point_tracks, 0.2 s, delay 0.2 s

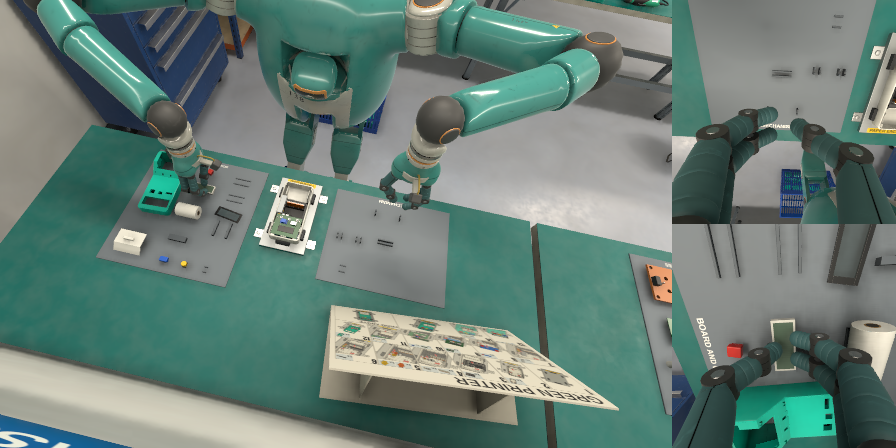R -355 -104 856, -7 45 89, -21 87 -45, 7, tips 0 -10 146, 12 14 146, -12 14 146. L 142 -55 709, -8 45 89, -98 -22 2, 12, tips 0 15 146, 12 -14 147, -12 -14 147. Base. Camera 761, 8 -46 -89
0: (185.9, 154.9, 0.749)
1: (203.1, 179.6, 0.862)
2: (199.1, 187.8, 0.850)
3: (0.000, -0.010, 0.146)
4: (0.012, 0.014, 0.146)
5: (-0.012, 0.014, 0.146)
10: (416.4, 164.6, 0.603)
11: (392.7, 196.5, 0.710)
12: (406.9, 199.6, 0.709)
13: (0.000, 0.015, 0.146)
14: (0.012, -0.014, 0.147)
15: (-0.012, -0.014, 0.147)
base: (0.000, 0.000, 0.000)

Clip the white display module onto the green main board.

0: (183.8, 151.1, 0.737)
1: (201.1, 177.6, 0.849)
2: (198.0, 183.8, 0.840)
3: (0.000, -0.003, 0.142)
4: (0.012, 0.008, 0.145)
5: (-0.012, 0.009, 0.145)
10: (416.4, 164.5, 0.602)
11: (392.6, 196.4, 0.709)
12: (406.9, 199.6, 0.709)
13: (0.000, 0.015, 0.145)
